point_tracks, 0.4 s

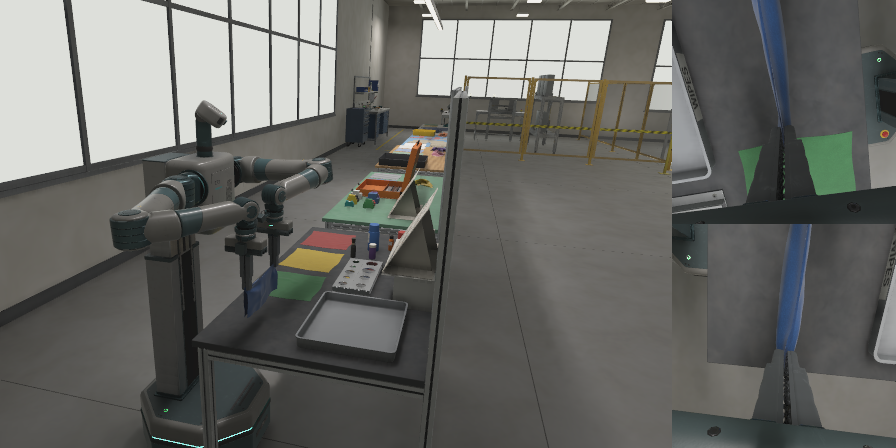R -292 202 1556, -3 96 29, 96 11 -27, 3. L -229 144 1757, -3 96 29, -96 -11 26, 3. Base. Camera 832, 3 -96 -29
0: (245.1, 250.2, 1.521)
1: (242.8, 284.1, 1.559)
2: (249.1, 285.1, 1.553)
10: (273.1, 231.0, 1.723)
11: (270.3, 261.4, 1.760)
12: (276.1, 262.3, 1.754)
base: (0.000, 0.000, 0.000)

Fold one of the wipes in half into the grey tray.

0: (245.1, 250.2, 1.521)
1: (243.2, 284.3, 1.558)
2: (248.7, 285.1, 1.553)
10: (273.1, 231.1, 1.723)
11: (270.6, 261.5, 1.761)
12: (276.0, 262.3, 1.755)
